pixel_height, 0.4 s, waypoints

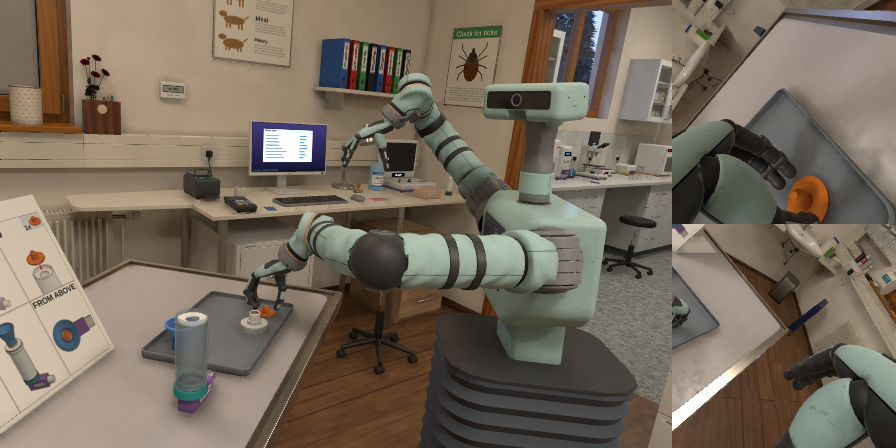R 85 150 1212, 0 100 0, -100 0 8, 81, tips 13 -10 103, 18 89 104, 3 90 105. L -111 444 1019, 0 100 0, 99 0 -16, 32, tips 13 -17 105, 17 -61 105, 3 -61 106. Base. Camera 471, 2 24 97, 100 -9 0

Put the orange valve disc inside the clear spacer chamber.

R365164321 L265306020500500500494t500497500i500502500m500502500 B500500500
